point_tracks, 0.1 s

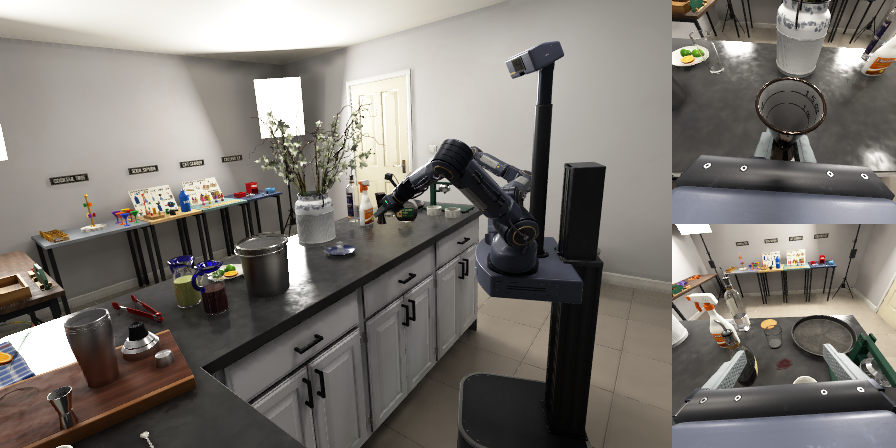R 602 -318 2100, -70 29 65, 60 -25 76, 110. L 178 -43 1478, -51 49 70, 71 -22 67, 23. Base. Camera 1466, -8 -96 -25
0: (456.5, 160.4, 2.022)
1: (433.3, 170.3, 2.050)
2: (441.7, 167.2, 2.149)
10: (396.4, 196.7, 1.394)
11: (381.3, 211.5, 1.492)
12: (374.8, 213.6, 1.464)
base: (0.000, 0.000, 0.000)

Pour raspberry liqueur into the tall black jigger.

0: (452.8, 167.6, 2.012)
1: (429.9, 177.8, 2.032)
2: (437.2, 174.4, 2.136)
10: (399.0, 198.1, 1.436)
11: (384.3, 212.5, 1.533)
12: (381.1, 213.5, 1.521)
